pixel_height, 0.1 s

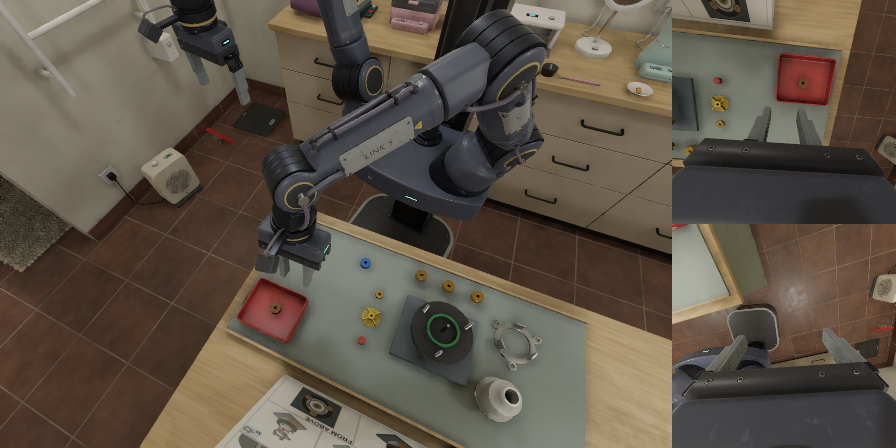R -242 382 580, 0 100 0, -82 0 57, 110. L -84 526 224, -9 98 -19, -92 0 40, 36. Base. Camera 662, -2 84 53, 100 2 0

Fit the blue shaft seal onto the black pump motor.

R222087280500500500500 L320263126507500497500 B500500500
